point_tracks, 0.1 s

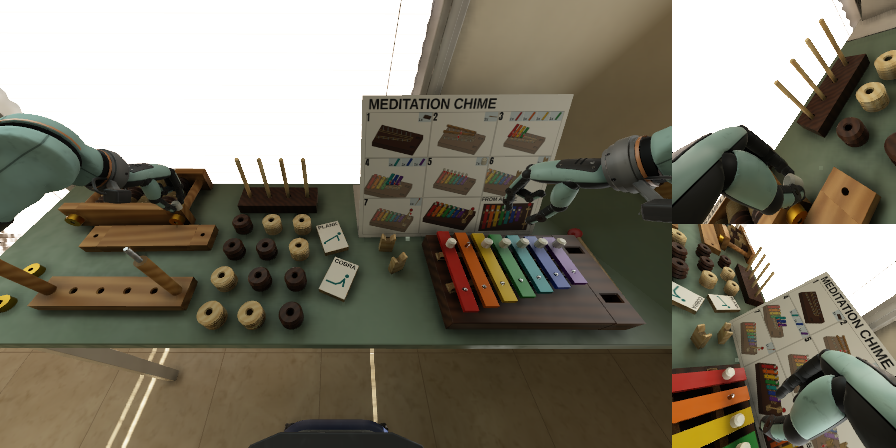R 304 -21 386, 0 64 77, -57 -63 53, 13, tips 13 21 105, 13 57 106, 5 37 62. L -327 -42 478, 0 64 77, -26 74 -62, 4, tips 13 -28 105, 13 -50 105, 6 -38 53. Base. Head 0 34. Camera 1234, 0 -64 -77
0: (577.8, 144.9, 0.294)
1: (529.9, 216.5, 0.377)
2: (510.0, 204.3, 0.395)
3: (0.013, 0.021, 0.105)
4: (0.013, 0.057, 0.106)
5: (0.005, 0.037, 0.062)
10: (136.5, 151.1, 0.386)
11: (170.6, 206.7, 0.471)
12: (178.6, 198.7, 0.486)
13: (0.013, -0.028, 0.105)
14: (0.013, -0.050, 0.105)
15: (0.006, -0.038, 0.053)
base: (0.000, 0.000, 0.000)
head: (0.001, 0.590)

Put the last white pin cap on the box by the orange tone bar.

0: (578.6, 145.2, 0.294)
1: (530.7, 216.8, 0.378)
2: (510.6, 204.5, 0.395)
10: (137.3, 150.7, 0.386)
11: (171.8, 205.8, 0.472)
12: (178.5, 199.1, 0.484)
13: (0.014, -0.038, 0.102)
14: (0.015, -0.040, 0.102)
15: (0.006, -0.038, 0.052)
base: (-0.007, -0.040, 0.000)
